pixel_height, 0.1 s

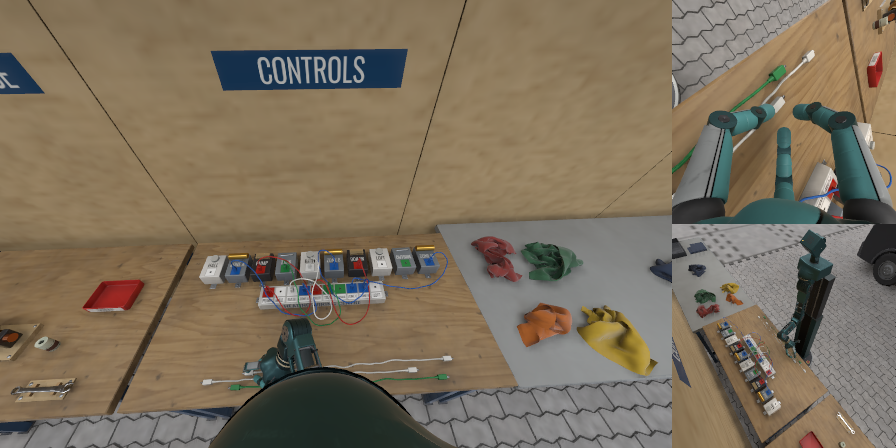R -250 818 162, -73 68 4, -35 -42 84, 26, tips 0 -22 153, 18 11 152, -19 11 152. Base. Camera 876, 0 72 70, 100 0 0

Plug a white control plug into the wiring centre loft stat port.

R251369039494492495501t500500500i500500501m500500500 B500500500
